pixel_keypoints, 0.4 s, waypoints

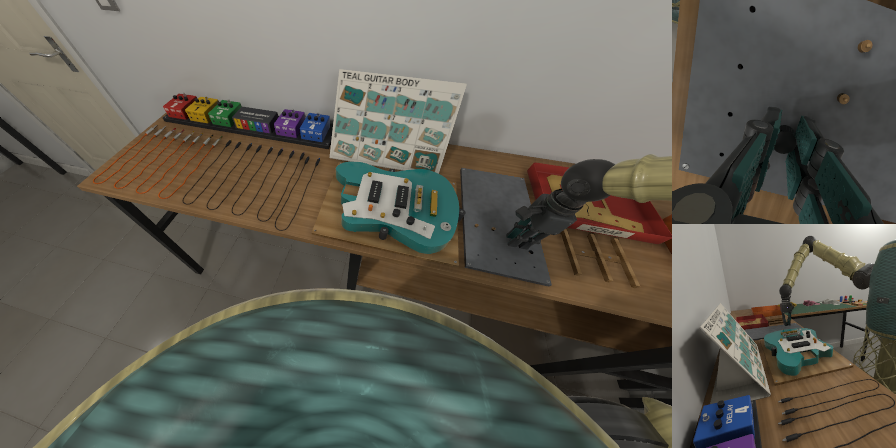R 525 43 684, 0 57 82, 25 -79 55, 17. Base. Head 7 55. Camera 636, 0 -57 -82

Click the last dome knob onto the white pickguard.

R717453402684506419682493414 B500500500 E500500
